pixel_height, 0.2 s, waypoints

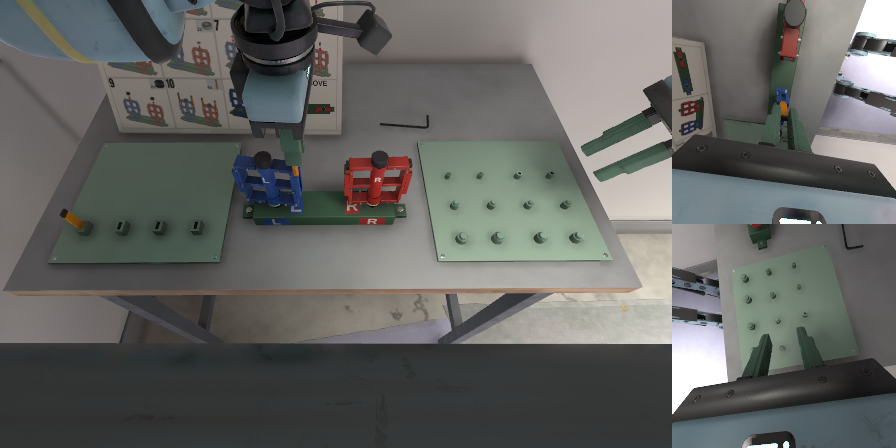R 369 347 303, -62 79 0, -1 0 100, 36. L -50 294 273, 0 100 0, -6 0 -100, 11. Base. Head 0 60. Camera 442, 0 87 50, 100 0 0

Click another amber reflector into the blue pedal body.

R598159095500499500500 L294154132500492500489 B500500500 E500500
